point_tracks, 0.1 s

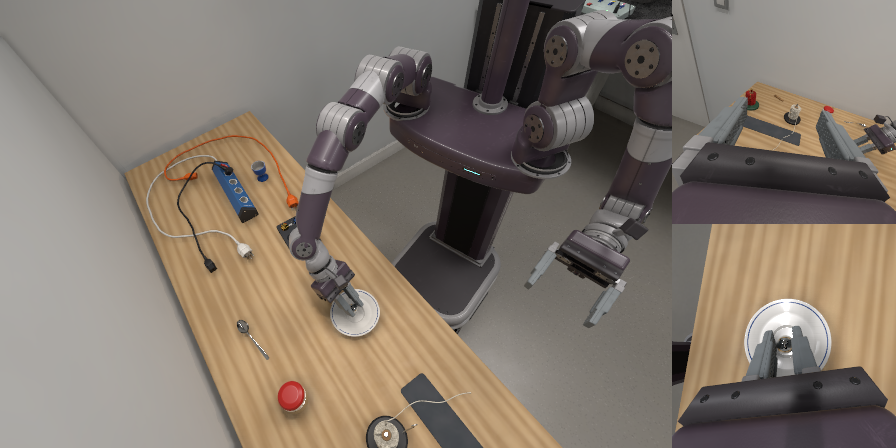R 44 211 925, 53 75 40, -64 66 -38, 24. L 387 130 622, -67 71 -22, -72 -54 44, 94. Base. Camera 1719, -12 -58 -80
0: (326.6, 273.0, 0.877)
1: (357.4, 299.2, 0.933)
2: (346.8, 312.0, 0.916)
10: (595.5, 247.9, 0.649)
11: (528.3, 278.5, 0.647)
12: (594.1, 320.4, 0.597)
base: (0.000, 0.000, 0.000)

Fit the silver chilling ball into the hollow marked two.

0: (320.2, 261.3, 0.867)
1: (350.7, 289.6, 0.922)
2: (340.8, 300.7, 0.908)
10: (595.7, 247.8, 0.649)
11: (528.6, 278.3, 0.647)
12: (594.4, 320.2, 0.597)
